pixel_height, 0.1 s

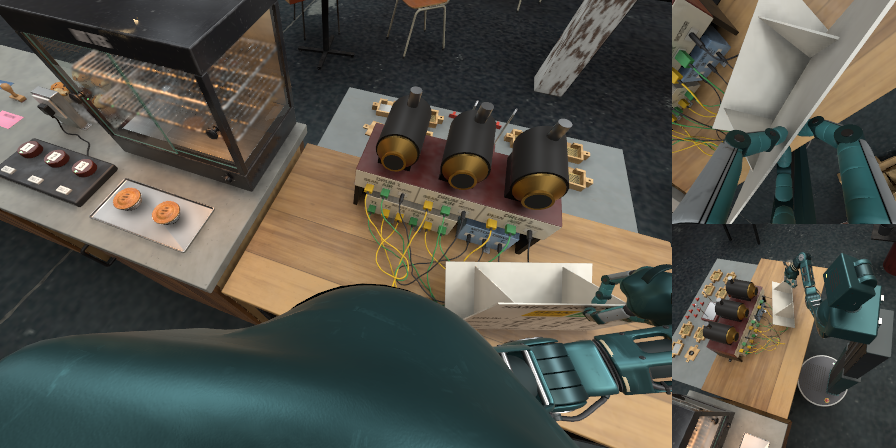R 528 566 135, 0 99 11, -2 11 -99, 15, tips 0 -4 149, 19 11 149, -19 11 149. Base. Head 19 60. Camera 852, 0 87 50, 100 0 0

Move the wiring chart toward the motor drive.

R595296285495500499486t500519487i493494496m508494496 B500500500
